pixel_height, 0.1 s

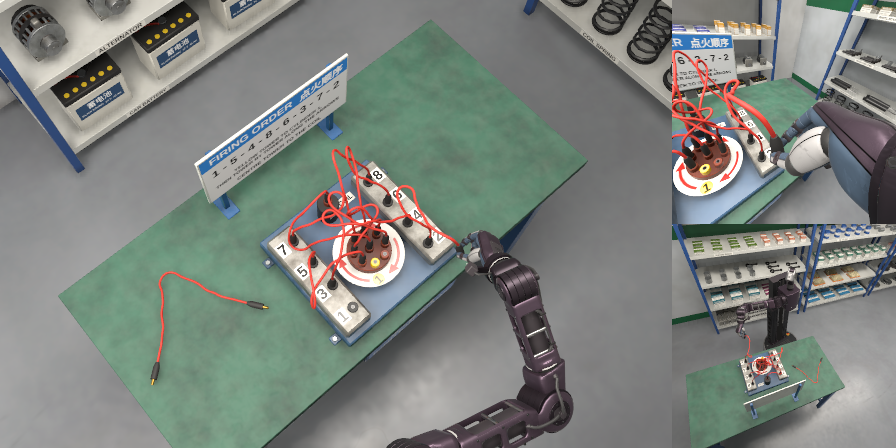R 284 1438 522, -49 86 14, 27 0 96, 2, tips 13 30 104, 13 51 105, 6 38 53, -8 35 47, -18 35 42. Base. Camera 1744, 1 93 38, 100 -1 0

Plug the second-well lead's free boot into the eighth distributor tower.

R461251309500500500498t505527487i506472485m500500500r499501500l500500500
